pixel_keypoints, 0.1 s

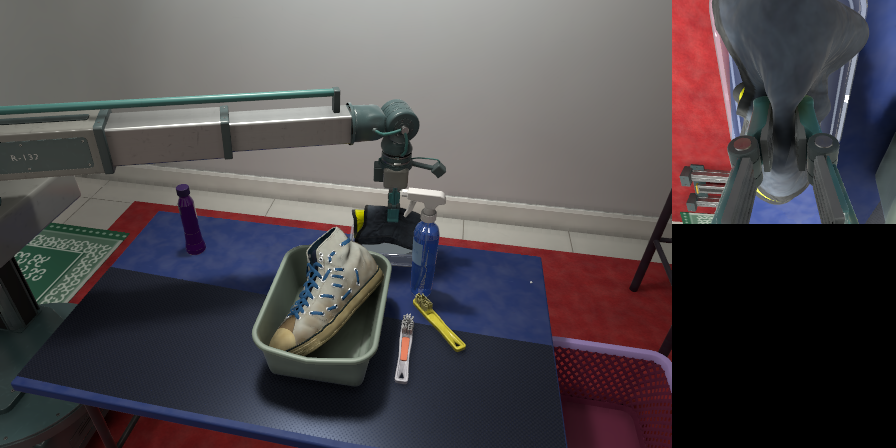R 130 -25 1199, 1 81 59, -7 59 -80, 12. Camera 812, -2 -81 -59

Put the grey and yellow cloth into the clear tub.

R557435518555495515555505520
